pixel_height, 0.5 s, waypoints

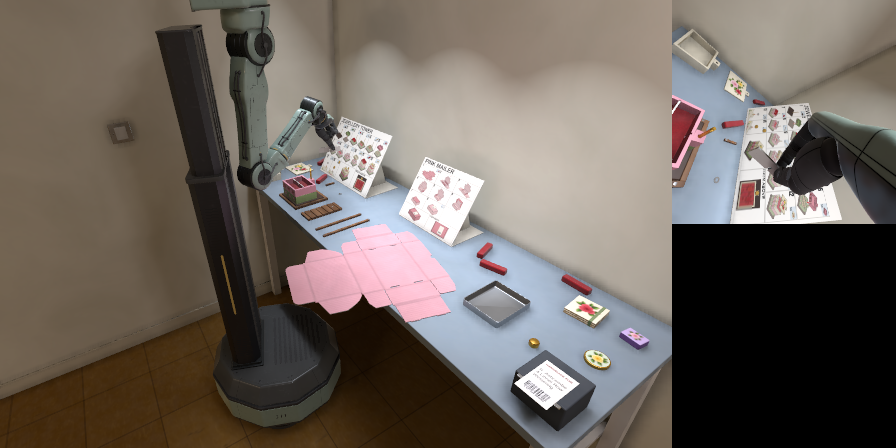R -44 570 1654, 39 91 13, -5 -12 99, 0, tips 20 48 149, 22 66 151, 8 53 78, -14 51 70. Base. Camera 824, -2 50 86, 100 5 0

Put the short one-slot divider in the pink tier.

R347154208504475500500t501506498i501493498m500500501r500499501 B500500500
